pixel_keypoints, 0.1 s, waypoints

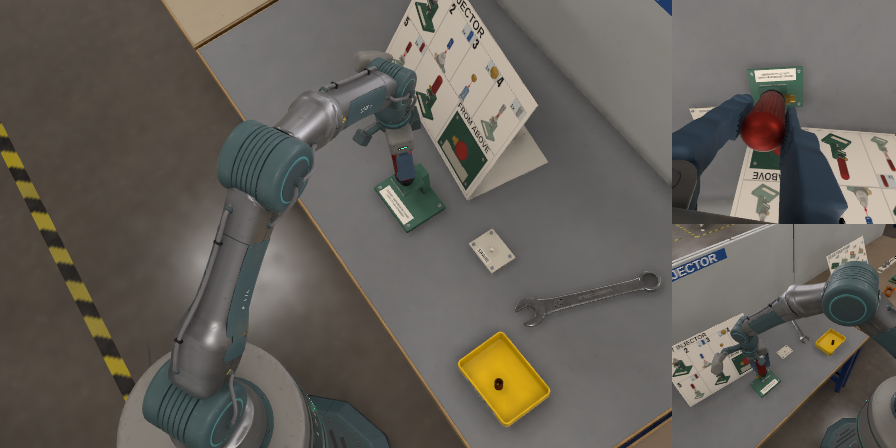R 128 -140 1718, 15 41 90, -20 -88 43, 39. Base. Camera 1680, -16 -41 -90

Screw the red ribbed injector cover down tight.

R564349498568400504572388493 B500500500
